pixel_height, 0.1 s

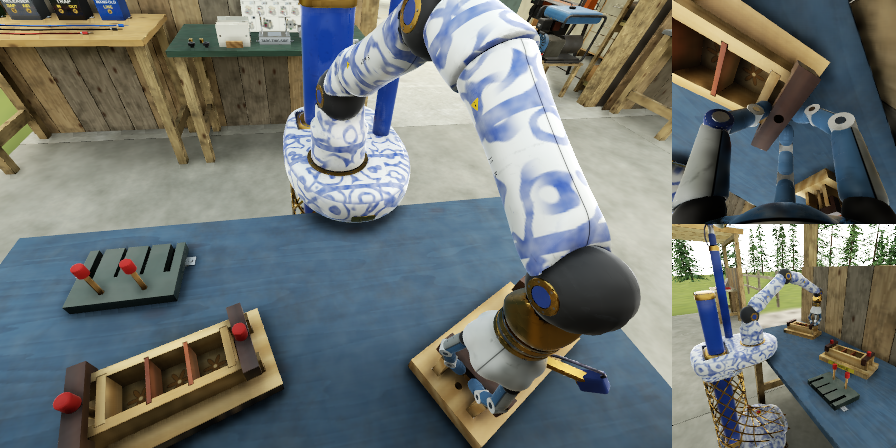R 222 459 150, 4 100 6, -83 7 -55, 23, tips 0 -24 147, 13 11 144, -14 11 144. Base. Camera 570, 3 72 69, 100 -4 0

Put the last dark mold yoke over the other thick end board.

R471372105500500500485t500510496i497495498m502494498 B500500500
